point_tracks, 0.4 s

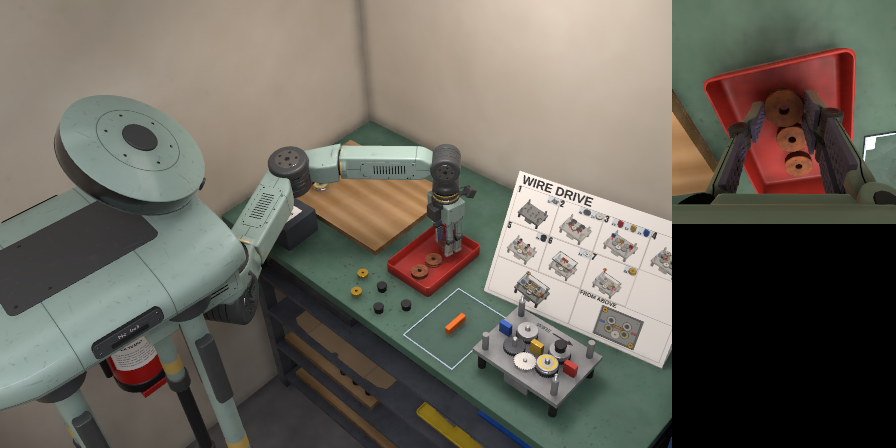R 277 44 1867, 10 75 66, 51 53 -68, 41. Camera 1335, -10 -74 -66
0: (445.0, 204.2, 1.788)
1: (437.8, 234.1, 1.888)
2: (452.8, 247.4, 1.846)

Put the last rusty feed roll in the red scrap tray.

0: (445.0, 208.6, 1.796)
1: (436.2, 236.8, 1.901)
2: (454.5, 252.9, 1.850)
